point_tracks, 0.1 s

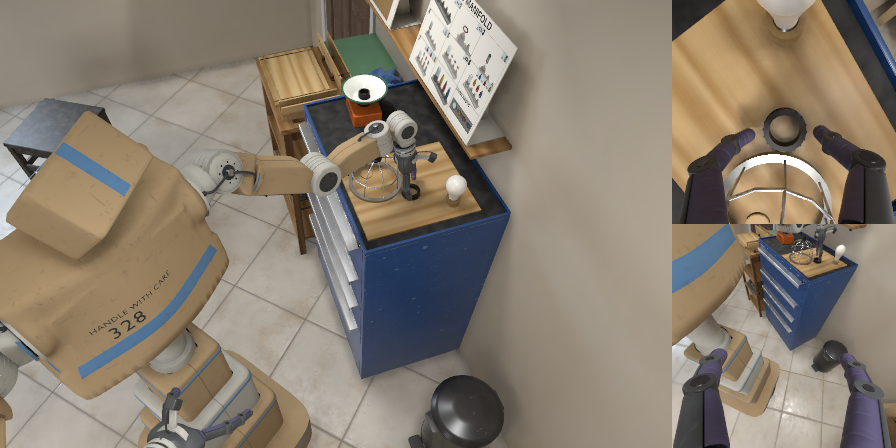R -234 334 961, 26 -20 94, 96 19 -22, 126, tips 0 -74 146, 0 74 147. L 229 -115 1572, 22 63 75, -24 78 -58, 67, tips 0 42 146, 0 -42 146. Base. Camera 1227, -3 -61 -79
0: (172.7, 442.1, 0.848)
1: (173.8, 392.9, 0.977)
2: (244.8, 414.1, 0.945)
3: (0.000, -0.074, 0.146)
4: (0.000, 0.074, 0.147)
10: (405.7, 156.4, 1.482)
11: (408.1, 195.8, 1.546)
12: (412.6, 174.7, 1.597)
13: (0.000, 0.042, 0.146)
14: (0.000, -0.042, 0.146)
base: (0.000, 0.000, 0.000)

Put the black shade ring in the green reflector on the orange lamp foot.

0: (172.7, 442.0, 0.848)
1: (173.8, 393.0, 0.977)
2: (244.8, 414.1, 0.945)
10: (405.3, 159.6, 1.491)
11: (407.8, 198.6, 1.556)
12: (412.3, 177.5, 1.606)
